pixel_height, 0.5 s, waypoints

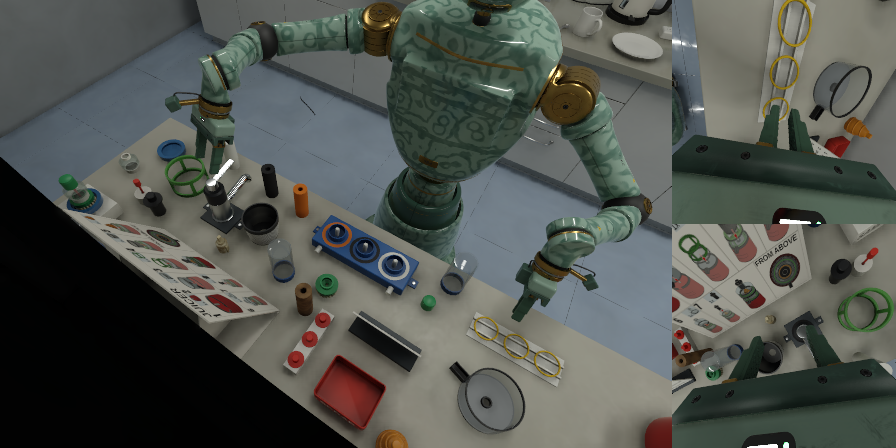R -286 647 619, -29 90 -31, -63 6 77, 60. L 435 803 313, -22 89 -40, -49 -46 -74, 14. Base. Camera 898, 2 82 57, 100 -3 0

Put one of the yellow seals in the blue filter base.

R206158248506501499500 L501305068517501496500 B500500500
